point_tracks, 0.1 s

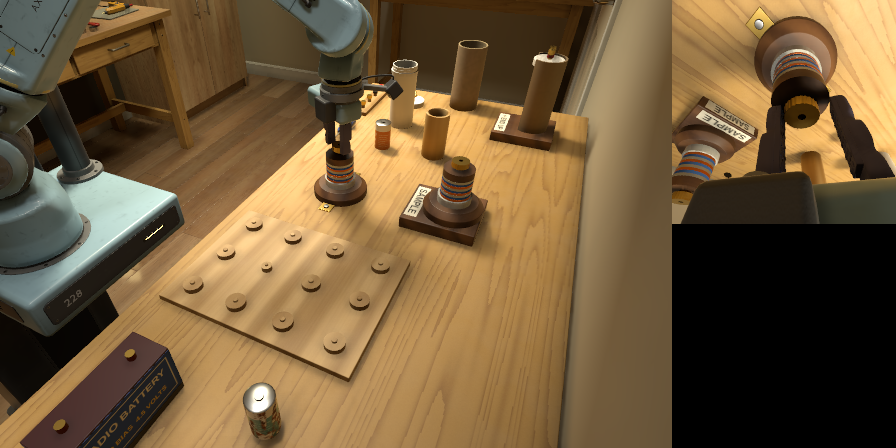R 13 -135 750, 4 77 64, -55 -52 65, 37. Camera 473, -2 -78 -63
0: (340.5, 76.1, 0.674)
1: (351.9, 151.3, 0.732)
2: (333.3, 138.3, 0.769)

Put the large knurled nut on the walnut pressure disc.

0: (342.1, 75.7, 0.675)
1: (354.7, 150.2, 0.734)
2: (333.2, 138.4, 0.769)
